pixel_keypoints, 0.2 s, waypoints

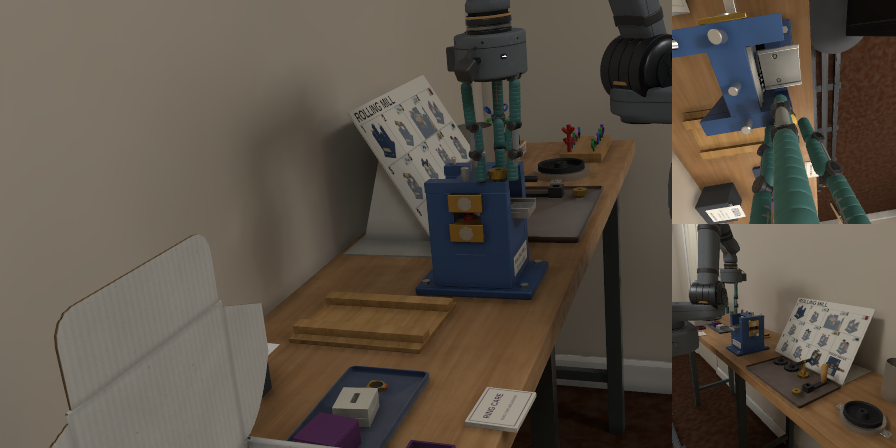R 238 -81 1286, 11 95 28, 98 -16 15, 37. Base. Camera 511, -12 -95 -28

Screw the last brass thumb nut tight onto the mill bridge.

R654294500641419499678410500 B500499500
